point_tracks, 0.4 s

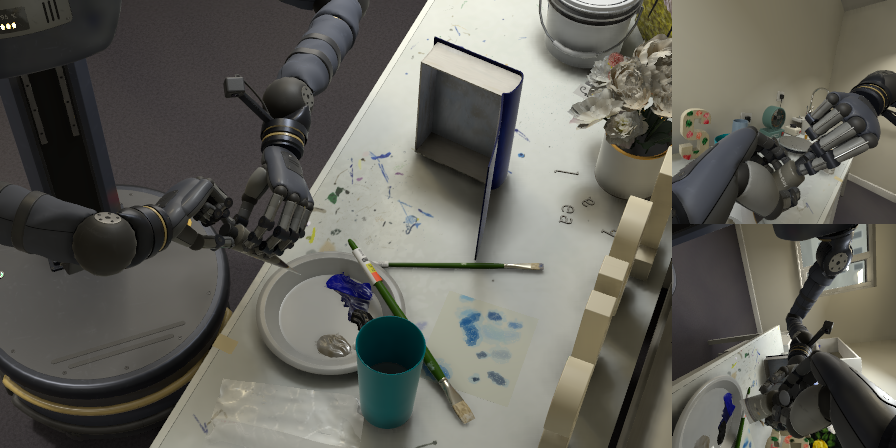R -146 10 1481, 66 38 65, 4 -88 47, 6, tips 13 33 124, 15 62 125, 6 45 63, -10 43 56, -22 42 51. L -120 20 1502, -51 86 -3, -55 -30 78, 28, tips 16 -23 124, 21 -66 125, 4 -66 124, -13 -68 122, -28 -63 109. Camera 1374, 0 -63 -78
0: (155.4, 194.5, 1.404)
1: (223.9, 239.1, 1.475)
2: (225.7, 221.9, 1.487)
3: (0.013, 0.033, 0.124)
4: (0.015, 0.062, 0.125)
5: (0.006, 0.045, 0.063)
6: (-0.010, 0.043, 0.056)
7: (-0.022, 0.042, 0.051)
10: (290.8, 160.7, 1.505)
11: (236.9, 232.3, 1.520)
12: (254.2, 243.4, 1.483)
13: (0.016, -0.023, 0.124)
14: (0.021, -0.066, 0.125)
15: (0.004, -0.066, 0.124)
16: (-0.013, -0.068, 0.122)
17: (-0.028, -0.063, 0.109)

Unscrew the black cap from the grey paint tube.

0: (155.7, 193.4, 1.403)
1: (227.8, 234.0, 1.473)
2: (222.4, 226.3, 1.488)
3: (0.015, 0.045, 0.120)
4: (0.018, 0.049, 0.121)
5: (0.006, 0.045, 0.062)
6: (-0.010, 0.043, 0.055)
7: (-0.021, 0.041, 0.051)
10: (295.9, 163.4, 1.494)
11: (240.5, 232.6, 1.514)
12: (251.3, 242.7, 1.488)
13: (0.013, -0.036, 0.121)
14: (0.021, -0.060, 0.123)
15: (0.004, -0.060, 0.122)
16: (-0.012, -0.066, 0.121)
17: (-0.028, -0.064, 0.109)
